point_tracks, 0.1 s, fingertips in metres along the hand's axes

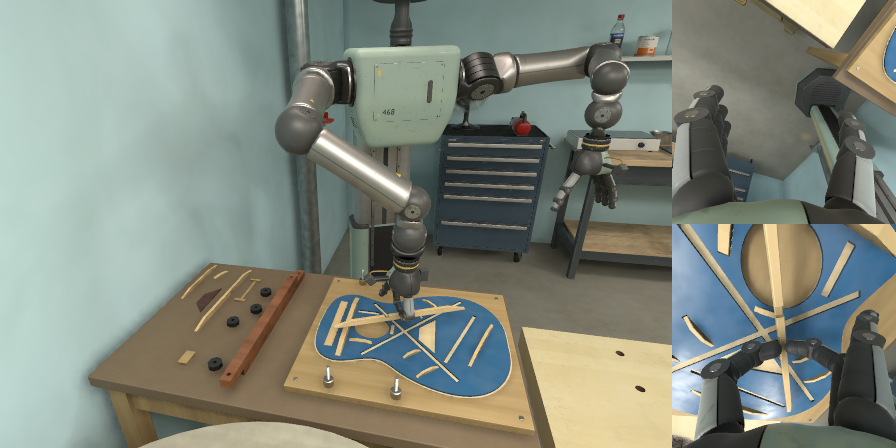R 162 225 986, 0 87 50, -19 -49 85, 2, tips 0 -12 129, 23 87 142, 0 8 131, -23 86 142. L 656 -56 1050, 3 91 41, -98 10 -14, 126, tips 0 76 145, 23 -74 147, 0 -74 147, -23 -74 147. Base. Camera 670, -3 -91 -41
0: (403.7, 274.3, 0.926)
1: (401.1, 315.7, 0.976)
2: (398.1, 309.6, 0.995)
3 thumb: (0.000, -0.012, 0.129)
4 index: (0.023, 0.087, 0.142)
5 middle: (0.000, 0.008, 0.131)
6 ring: (-0.023, 0.086, 0.142)
10: (591.0, 158.1, 1.000)
11: (555.7, 204.5, 1.040)
12: (604.5, 199.4, 1.061)
13 thumb: (0.000, 0.076, 0.145)
14 index: (0.023, -0.074, 0.147)
15 middle: (0.000, -0.074, 0.147)
16 ring: (-0.023, -0.074, 0.147)
base: (0.000, 0.000, 0.000)

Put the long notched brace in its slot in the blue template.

0: (413.2, 275.8, 0.924)
1: (410.3, 317.5, 0.973)
2: (406.1, 312.4, 0.989)
3 thumb: (0.000, -0.009, 0.127)
4 index: (0.023, 0.091, 0.138)
5 middle: (0.000, 0.004, 0.127)
10: (590.8, 158.0, 1.000)
11: (555.5, 204.5, 1.040)
12: (604.3, 199.4, 1.061)
